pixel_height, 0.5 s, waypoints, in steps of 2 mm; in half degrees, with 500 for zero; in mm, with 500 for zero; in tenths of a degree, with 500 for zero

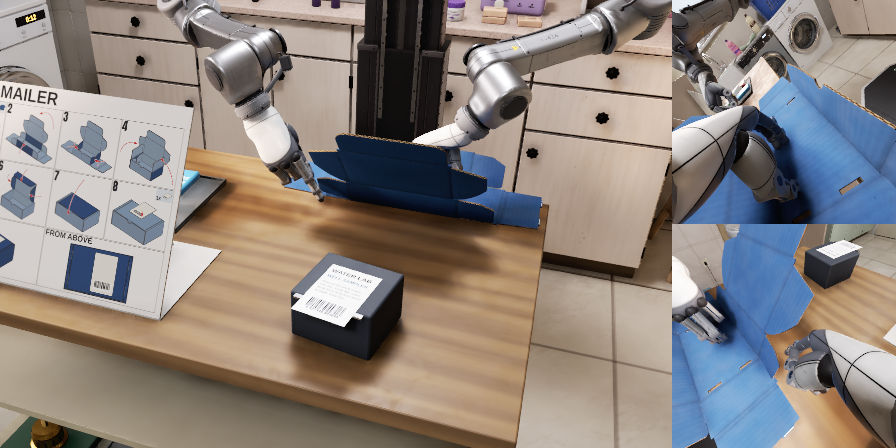R -48 561 1136, 42 79 46, 26 38 -89, 0, tips 28 89 96, 25 119 132, 5 44 69, -10 43 72. L 176 591 1114, -6 99 -12, 95 2 -32, 56, tips 13 -15 134, 25 -86 135, 7 -87 135, -11 -43 71. Base. Camera 1410, 1 51 86, 100 -1 0

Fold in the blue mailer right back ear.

R314156430495500512500t500502498i500497501m501499500r500499501 L425195406499500498506t500500500i501490500m500500500r500500500 B500500500
